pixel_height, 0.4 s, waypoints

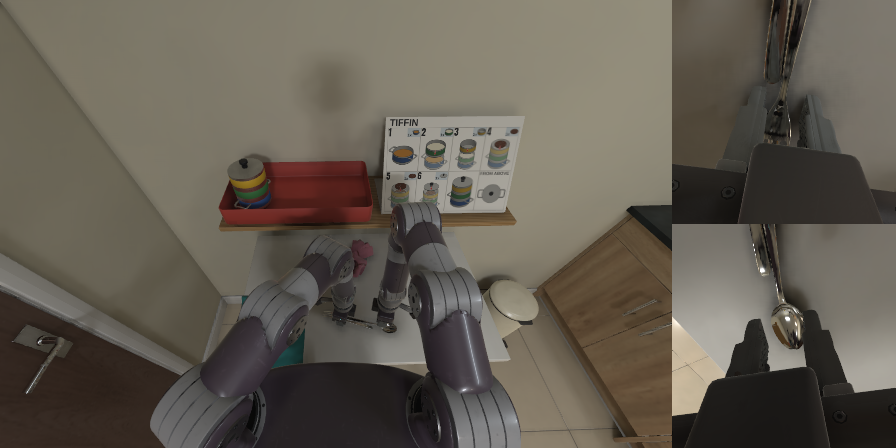R 164 884 342, 0 100 0, 24 0 97, 30. L 21 943 366, -1 100 -1, -28 -1 -96, 29. Base. Head 0 48. Camera 960, 0 74 67, 100 0 0

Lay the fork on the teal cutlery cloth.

R381318076500500500500 L341318015 B500500500
